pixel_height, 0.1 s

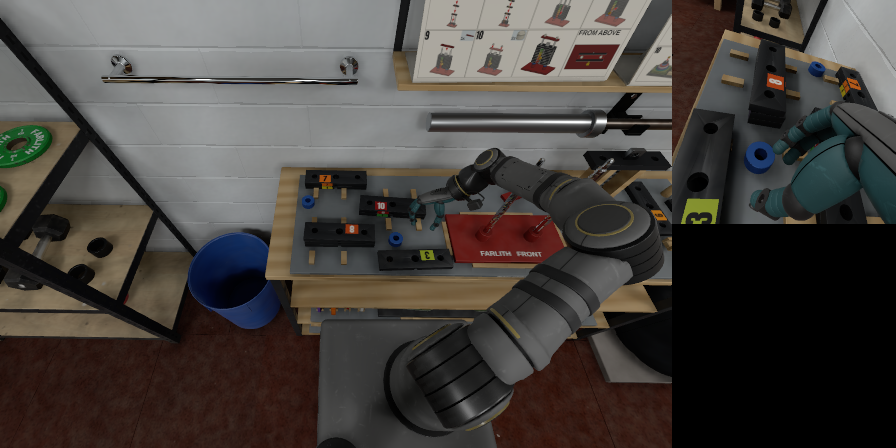R 231 672 434, -8 92 -38, -89 10 44, 36, tips 13 15 105, 18 64 106, 4 63 105. Base. Head 0 57. Camera 787, 0 84 54, 100 0 0

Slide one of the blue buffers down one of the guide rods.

R408218103484496516501t500500500i501500500m500500500
